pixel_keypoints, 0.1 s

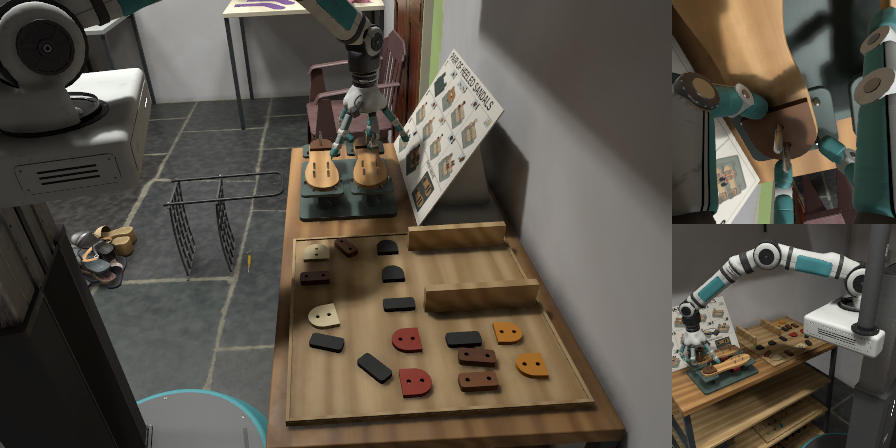R 74 -210 1292, 4 83 56, -35 -51 79, 62, tips 0 -35 139, 97 -32 142, 24 33 143, -24 33 142, -97 -32 141. Base. Camera 1442, -4 -83 -56

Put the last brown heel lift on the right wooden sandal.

R527311501534389499521369504t500495502i501500499m499499498r500499499l500500500 B500500500
